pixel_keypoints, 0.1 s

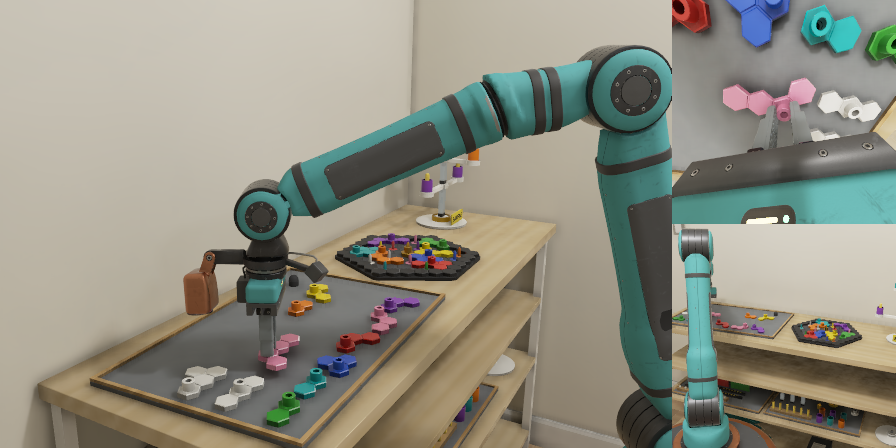R -109 195 1054, 0 97 26, -4 26 -97, 18. Camera 511, 0 -97 -26

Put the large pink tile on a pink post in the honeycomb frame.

R429550493433653485430661501
